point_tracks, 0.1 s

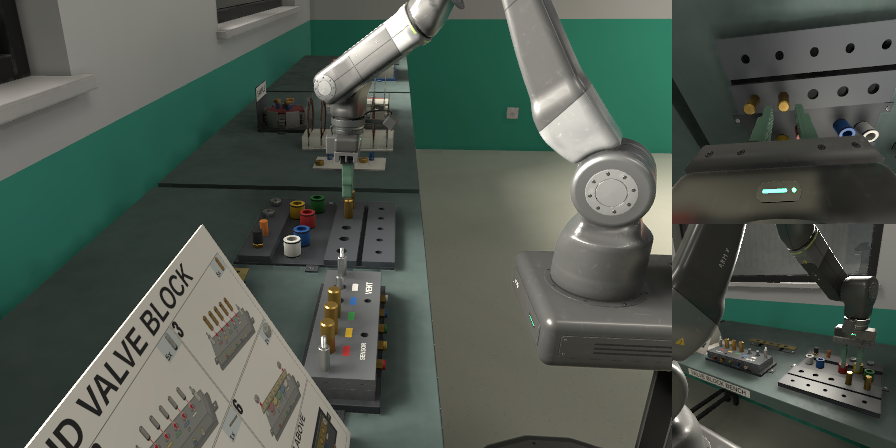R 26 -75 1220, 0 92 39, -10 39 -92, 31. Base. Camera 1316, -1 -92 -40
0: (347.6, 131.2, 1.173)
1: (348.3, 183.3, 1.244)
2: (346.3, 191.4, 1.197)
base: (0.000, 0.000, 0.000)

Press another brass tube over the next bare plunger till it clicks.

0: (347.8, 131.6, 1.174)
1: (348.5, 183.5, 1.245)
2: (346.5, 191.7, 1.198)
